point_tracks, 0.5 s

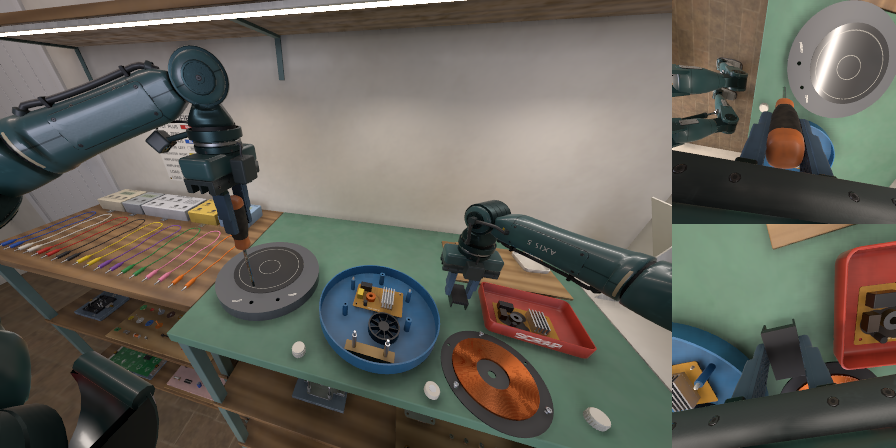R 302 165 553, 0 86 51, 96 14 -24, 34. L -170 -5 390, 0 86 51, 25 -49 83, 29. Base. Camera 481, 0 -86 -51
0: (472.2, 251.2, 0.492)
1: (445.5, 287.7, 0.560)
2: (469.4, 292.2, 0.547)
10: (219.4, 149.5, 0.329)
11: (245.5, 213.8, 0.410)
12: (228.3, 227.5, 0.370)
base: (0.000, 0.000, 0.000)

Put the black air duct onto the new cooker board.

0: (467.8, 241.5, 0.479)
1: (448.5, 281.4, 0.543)
2: (457.5, 283.1, 0.538)
10: (219.6, 149.4, 0.329)
11: (240.9, 217.4, 0.399)
12: (233.9, 223.0, 0.382)
